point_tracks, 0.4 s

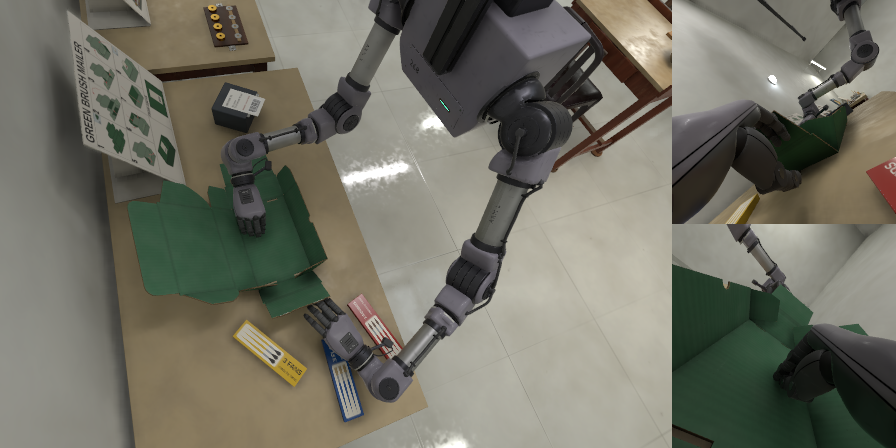R -220 17 973, -1 74 67, 37 63 -68, 0, tips 11 48 120, 21 49 125, 5 54 126, -11 51 122, -29 52 109. L -35 217 866, -64 -35 68, 26 74 62, 46, tips 15 -16 125, 23 -77 126, 5 -78 125, -14 -78 121, -35 -78 109. Base. Camera 1718, 17 -39 -91
0: (253.0, 196.0, 0.892)
1: (258.5, 226.6, 0.979)
2: (260.0, 231.0, 0.966)
3: (0.011, 0.048, 0.120)
4: (0.021, 0.049, 0.125)
5: (0.005, 0.054, 0.126)
6: (-0.011, 0.051, 0.122)
7: (-0.029, 0.052, 0.109)
10: (352.9, 333.8, 0.785)
11: (325.0, 314.2, 0.887)
12: (317.7, 299.4, 0.846)
13: (0.015, -0.016, 0.125)
14: (0.023, -0.077, 0.126)
15: (0.005, -0.078, 0.125)
16: (-0.014, -0.078, 0.121)
17: (-0.035, -0.078, 0.109)
base: (0.000, 0.000, 0.000)

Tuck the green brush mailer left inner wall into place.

0: (253.6, 197.9, 0.901)
1: (259.3, 227.5, 0.990)
2: (260.8, 232.1, 0.977)
3: (0.017, 0.071, 0.108)
4: (0.020, 0.033, 0.117)
5: (0.005, 0.042, 0.121)
6: (-0.012, 0.051, 0.122)
10: (337.4, 311.9, 0.757)
11: (317.1, 296.9, 0.871)
12: (309.1, 275.4, 0.834)
13: (0.015, -0.014, 0.124)
14: (0.023, -0.079, 0.125)
15: (0.005, -0.079, 0.125)
16: (-0.014, -0.079, 0.121)
17: (-0.035, -0.079, 0.109)
